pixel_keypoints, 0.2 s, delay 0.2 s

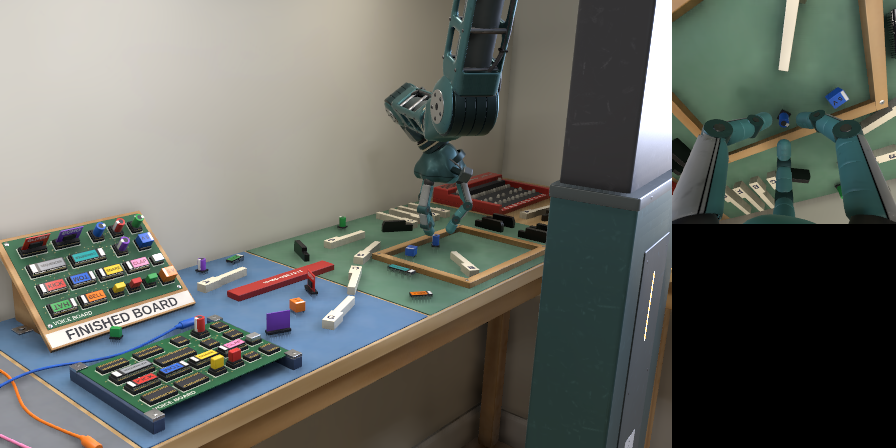R 196 2 1497, -2 96 28, -99 -6 11, 34, tips 0 -25 152, 22 13 153, -22 13 153. Base. Camera 469, 2 -96 -28

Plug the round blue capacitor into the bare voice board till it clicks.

R603421503610511504587510502t500505500i495497500m505497500 B500500500
